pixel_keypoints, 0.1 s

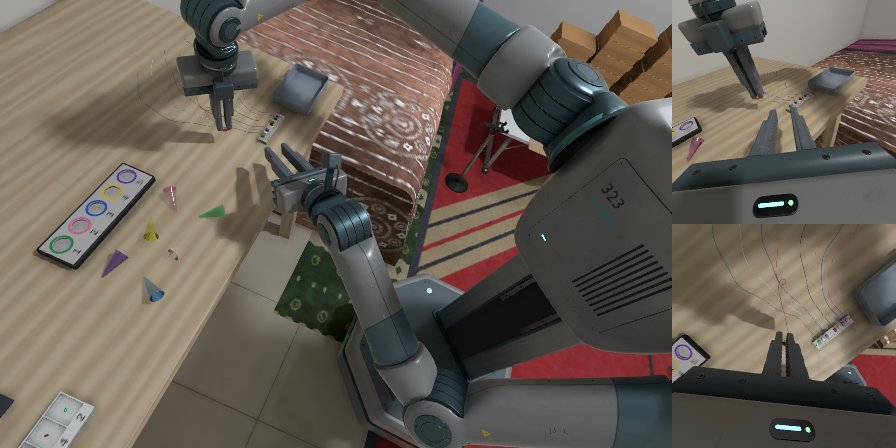R -238 -214 779, -22 37 90, 92 -24 32, 7. L -119 -146 752, -51 -58 64, 86 -32 41, 25. Camera 651, 21 -51 -84

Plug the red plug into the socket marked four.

R387264514385343497401338501 L451423527435378523417384527
